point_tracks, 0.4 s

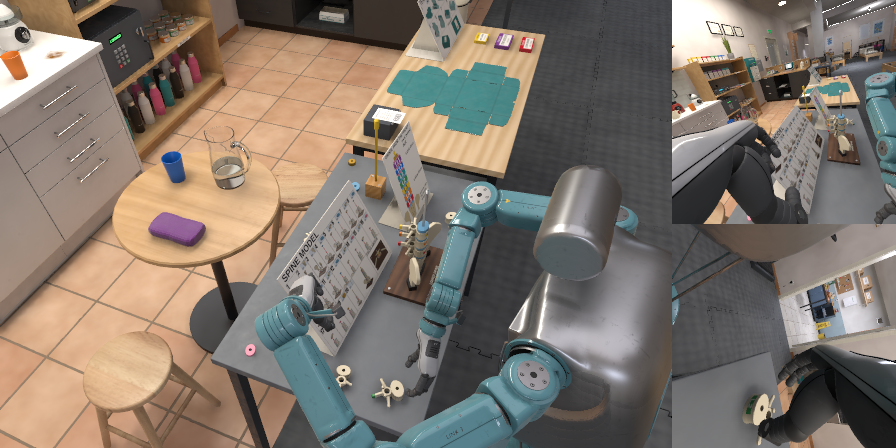R 188 384 1287, -42 63 65, -1 71 -70, 58, tips 15 10 124, 23 83 125, 6 84 125. L -19 171 1056, 46 45 76, 30 73 -61, 30, tips 16 -16 107, 16 -78 107, 6 -43 74. Base. Camera 1988, -4 -70 -71
0: (436.1, 353.7, 1.209)
1: (408.4, 362.1, 1.315)
2: (411.5, 390.9, 1.260)
3: (0.015, 0.010, 0.124)
4: (0.023, 0.083, 0.125)
5: (0.006, 0.084, 0.125)
10: (295.9, 284.9, 0.964)
11: (329.5, 316.2, 1.040)
12: (322.6, 296.0, 1.071)
13: (0.016, -0.016, 0.107)
14: (0.016, -0.078, 0.107)
15: (0.006, -0.043, 0.074)
base: (0.000, 0.000, 0.000)

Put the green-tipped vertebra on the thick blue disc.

0: (432.6, 358.7, 1.220)
1: (404.6, 366.9, 1.324)
2: (407.8, 395.7, 1.268)
5: (0.006, 0.083, 0.126)
10: (296.0, 284.8, 0.964)
11: (329.6, 316.0, 1.040)
12: (322.7, 295.9, 1.071)
13: (0.015, -0.015, 0.108)
15: (0.006, -0.043, 0.073)
